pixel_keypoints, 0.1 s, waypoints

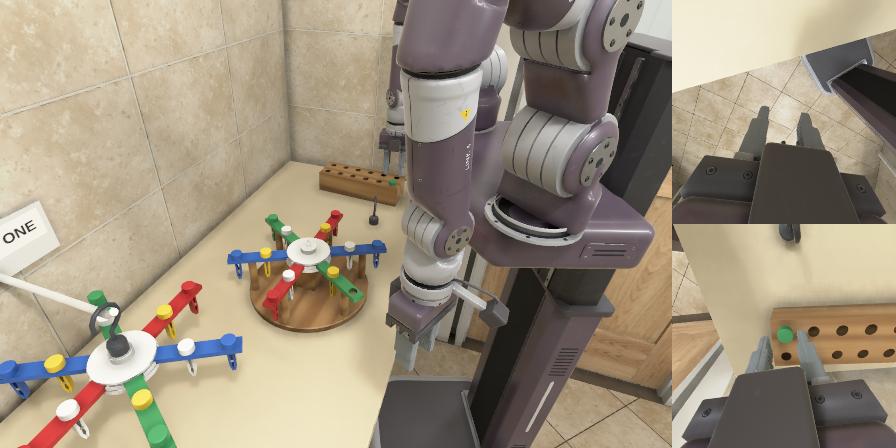R 177 -166 1214, 0 83 55, -96 -15 22, 34. L 116 185 580, 0 82 57, 72 -39 57, 38. Base. Camera 1465, 1 -83 -56

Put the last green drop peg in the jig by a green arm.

R560362508565419508548416508 L588597500589670499565703499 B500500500
